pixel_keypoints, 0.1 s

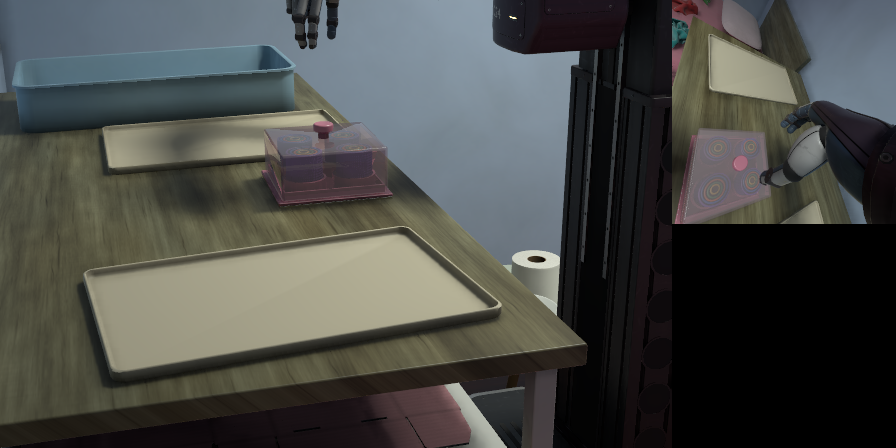R -23 -269 1457, -1 94 35, -41 31 -85, 65, tips 12 0 104, 20 78 105, 5 78 106, -8 34 55, -18 33 50. Base. Camera 475, -2 -94 -34

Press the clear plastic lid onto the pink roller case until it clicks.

done
